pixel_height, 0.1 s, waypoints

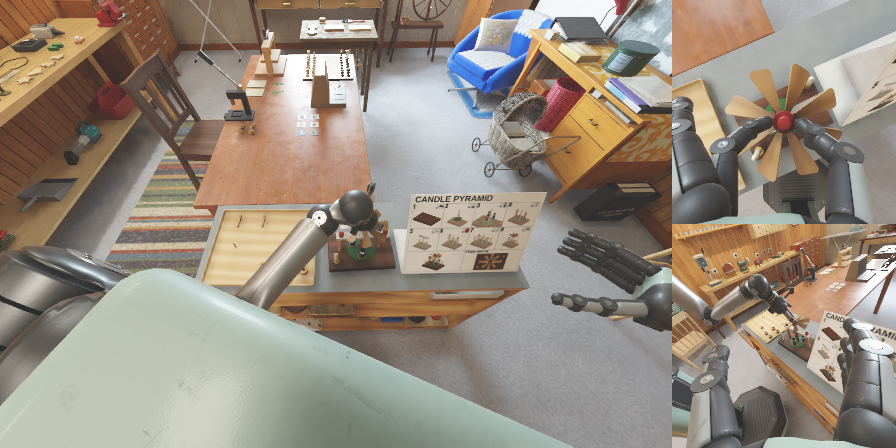R 400 389 169, -77 27 58, 63 14 77, 126, tips 0 -75 145, 23 74 147, 0 74 147, -23 74 147. L 89 628 430, 20 88 43, 89 2 -45, 25, tips 0 22 145, 23 -98 133, 0 -20 147, -23 -101 131. Base. Head 22 56. Camera 834, 0 83 56, 100 0 0

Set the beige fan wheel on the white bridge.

R569268445500500500500 L364220212t500501500i500496497m500500500r500498499 B500500499 E500499
